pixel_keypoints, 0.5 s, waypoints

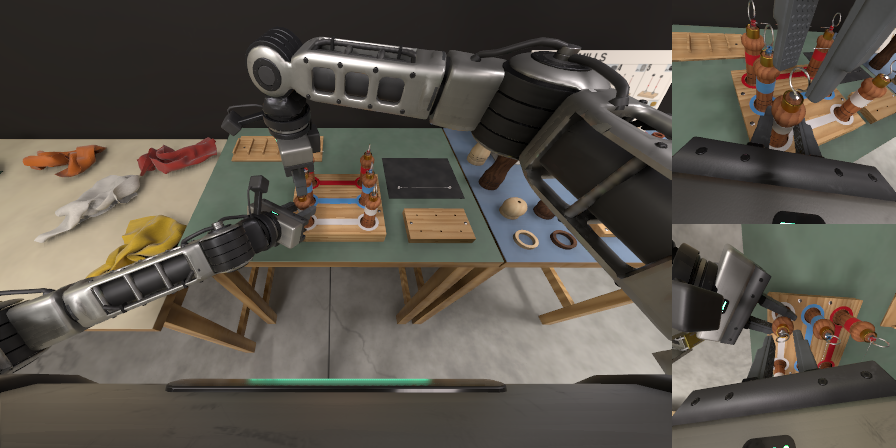R -73 -82 451, 0 57 82, -29 -79 54, 26. L -72 -37 515, 44 -36 82, 87 41 -29, 27. Base. Head 0 55. Camera 490, 0 -57 -82

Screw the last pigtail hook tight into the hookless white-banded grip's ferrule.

R455357503474439528452438474 L432503501471477508465472493 B500500500
